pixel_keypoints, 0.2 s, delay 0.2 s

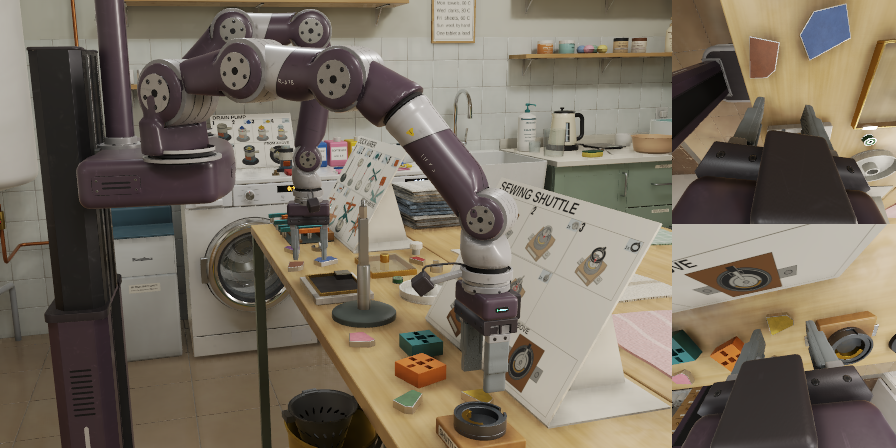R 204 206 955, 1 98 22, 24 21 -95, 60. L -60 69 1591, 2 98 22, 100 -1 -2, 54. Base. Camera 461, -2 -98 -22

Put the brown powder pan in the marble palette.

R647596500 L466458510 B500500500
